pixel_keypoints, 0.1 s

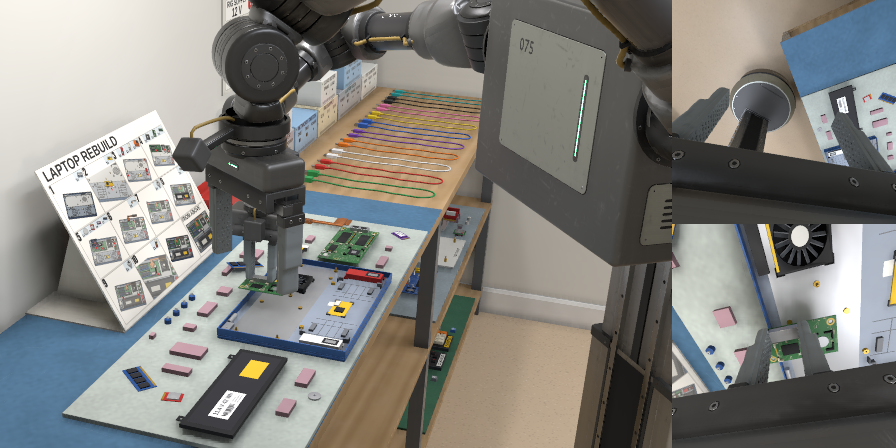R -132 86 1649, -5 93 37, 96 15 -25, 29. L -85 37 963, -4 93 37, -62 -31 72, 110. Base. Camera 766, 4 -93 -37

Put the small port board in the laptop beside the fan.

R447461532440552529450555534 L418386500 B500500500
